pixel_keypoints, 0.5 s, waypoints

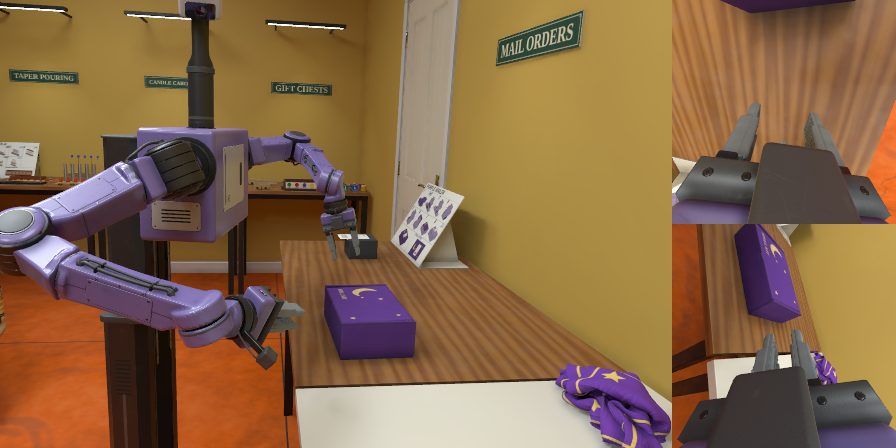R -81 169 947, 58 13 81, 46 -87 -19, 20. L 29 83 1488, 21 96 15, -97 20 12, 56. Base. Camera 1306, 4 -98 -19

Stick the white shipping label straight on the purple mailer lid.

R409637500451649500460623500 L496484635503539633523523635 B500500500
